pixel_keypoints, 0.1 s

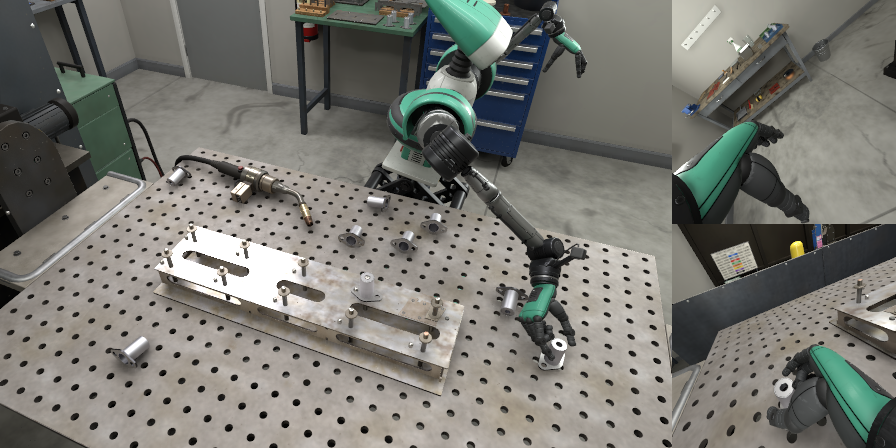R 484 266 1024, 41 90 -14, -86 33 -39, 33, tips 15 14 124, 15 79 126, 6 43 76, -10 40 64, -21 39 59. L 830 -558 1736, 0 77 64, -92 -25 30, 96, tips 15 12 123, 21 -106 124, 4 -106 125, -13 -107 122, -28 -104 102. Base. Camera 916, 0 -77 -64

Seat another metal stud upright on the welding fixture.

R701603480728673497714687498t500501500i500500500m500501501r500500502l500501499 L734222500
